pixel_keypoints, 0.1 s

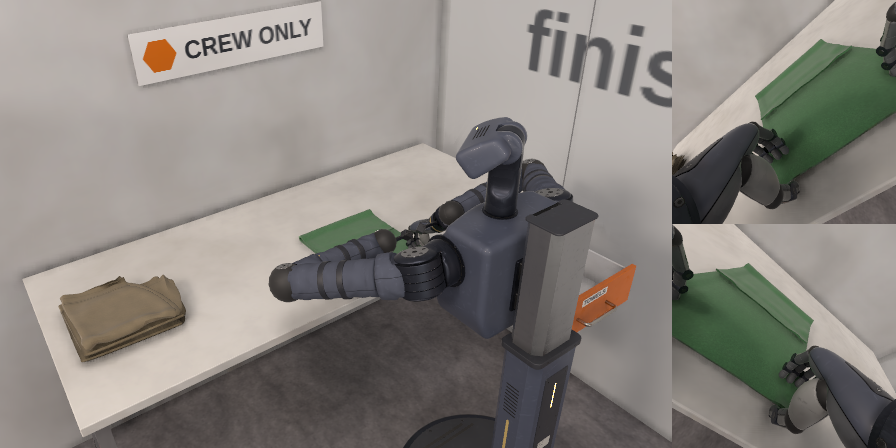R 263 85 1900, -1 82 57, -59 -46 66, 41, tips 14 19 124, 21 75 126, 4 75 125, -13 75 122, -28 77 109. L 83 155 1797, 0 82 57, 56 48 -68, 42, tips 14 -18 124, 21 -75 125, 4 -75 126, -13 -75 122, -27 -77 109. Base. Camera 1877, -4 -86 -51

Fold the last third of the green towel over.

R583493501584544504574534499t502513498i500492498m500496499r500494500l500494500 L527528501530581504521569499t501488498i500506499m500504499r500505500l500505499 B500500500
